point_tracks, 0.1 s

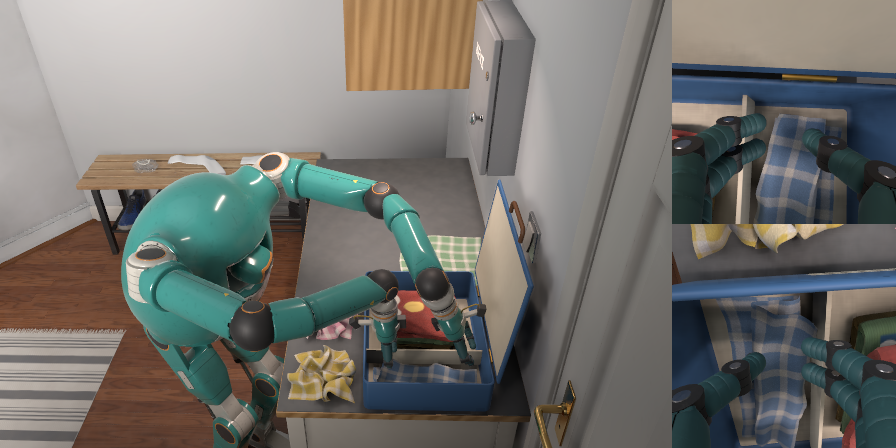R 127 313 1426, 12 77 63, 6 -64 77, 28, tips 0 -24 145, 12 22 146, -12 22 146. L 313 304 1408, 45 74 50, -7 59 -81, 29, tips 0 24 145, 12 -22 146, -12 -22 146. Base. Camera 1187, -4 -80 -59
0: (384.6, 320.4, 1.351)
1: (388.2, 362.1, 1.408)
2: (388.0, 345.8, 1.445)
3: (0.000, -0.024, 0.145)
4: (0.012, 0.022, 0.146)
5: (-0.012, 0.022, 0.146)
10: (449.7, 318.0, 1.348)
11: (468.6, 359.5, 1.389)
12: (466.3, 343.8, 1.428)
13: (0.000, 0.024, 0.145)
14: (0.012, -0.022, 0.146)
15: (-0.012, -0.022, 0.146)
base: (0.000, 0.000, 0.000)

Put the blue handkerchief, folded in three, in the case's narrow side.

0: (382.6, 306.0, 1.332)
1: (386.2, 349.2, 1.387)
2: (386.0, 333.3, 1.425)
3: (0.000, -0.023, 0.145)
10: (446.9, 303.2, 1.332)
11: (464.3, 347.1, 1.370)
12: (462.2, 332.2, 1.410)
